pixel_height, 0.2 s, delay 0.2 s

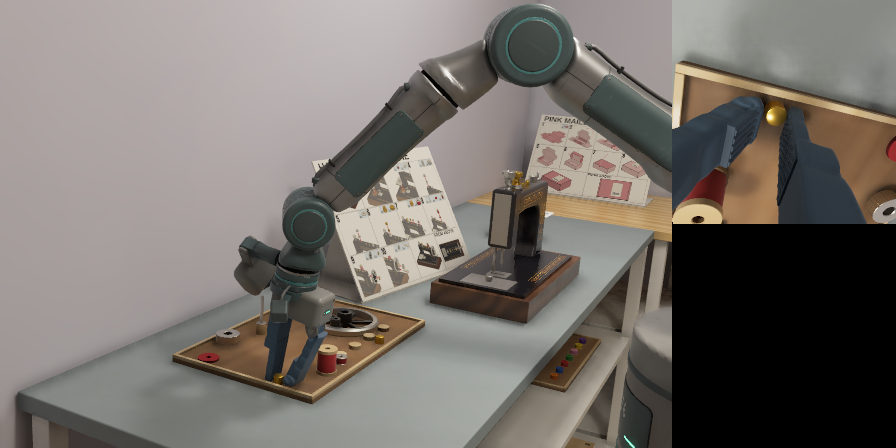R -63 501 1143, -15 99 8, -86 -17 48, 19. Base. Camera 521, 1 23 97, 100 -5 0

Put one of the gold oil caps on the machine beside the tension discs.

R276368024500500500494 B500500500
